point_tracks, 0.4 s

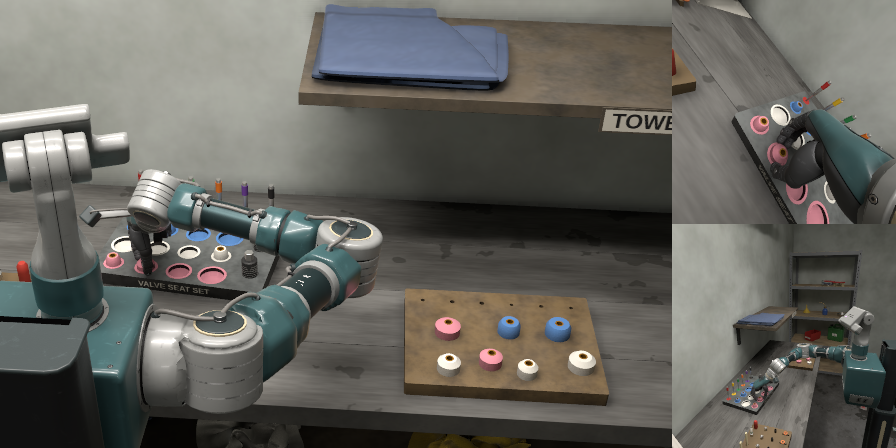R -335 63 1711, -3 81 58, -32 -56 76, 30, tips 15 23 124, 23 68 125, 6 69 126, -10 43 55, -22 42 51. Base. Camera 1058, 2 -83 -56
0: (137.8, 202.5, 1.642)
1: (146.4, 267.5, 1.692)
2: (141.4, 250.8, 1.731)
3: (0.015, 0.023, 0.124)
4: (0.023, 0.068, 0.125)
5: (0.006, 0.069, 0.126)
6: (-0.010, 0.043, 0.055)
7: (-0.022, 0.042, 0.051)
base: (0.000, 0.000, 0.000)

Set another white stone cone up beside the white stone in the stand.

0: (137.8, 200.4, 1.639)
1: (146.8, 266.9, 1.687)
2: (141.1, 247.7, 1.731)
3: (0.015, 0.021, 0.125)
4: (0.023, 0.072, 0.125)
5: (0.006, 0.073, 0.126)
6: (-0.010, 0.041, 0.063)
7: (-0.021, 0.040, 0.056)
